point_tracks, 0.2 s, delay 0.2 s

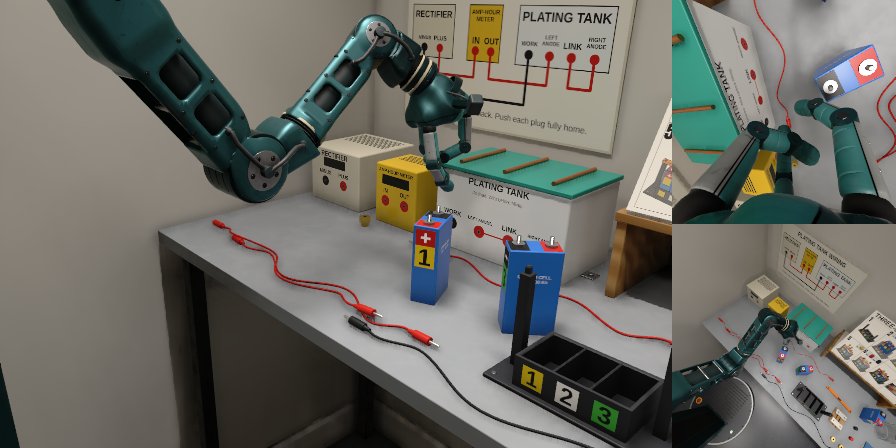R 184 -76 952, 28 89 35, -96 25 13, 34, tips 0 29 107, 20 12 153, -20 12 152. Base. Camera 437, 0 -94 -35
0: (434.5, 101.8, 0.909)
1: (468.6, 170.5, 0.948)
2: (434.8, 179.5, 0.955)
3: (0.000, 0.029, 0.107)
4: (0.020, 0.012, 0.153)
5: (-0.020, 0.012, 0.152)
base: (0.000, 0.000, 0.000)

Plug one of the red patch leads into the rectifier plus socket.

0: (410.9, 143.6, 0.985)
1: (443.7, 195.1, 1.051)
2: (418.5, 210.8, 1.040)
4: (0.020, 0.011, 0.152)
5: (-0.021, 0.012, 0.153)
